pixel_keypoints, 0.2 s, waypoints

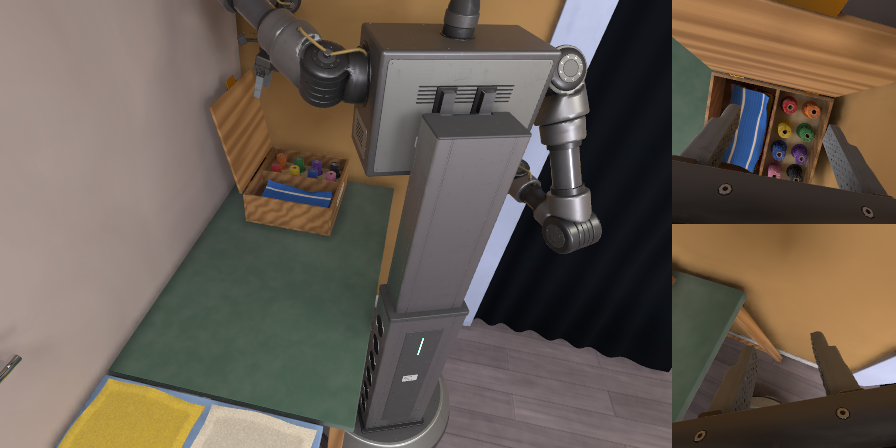R 407 -168 1423, -28 10 96, 93 -21 29, 50. L -235 -433 1310, -30 68 67, 20 -64 74, 78. Base. Camera 969, 6 -75 -65

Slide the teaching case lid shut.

R636414500 L421231491420278491409295491 B500500500
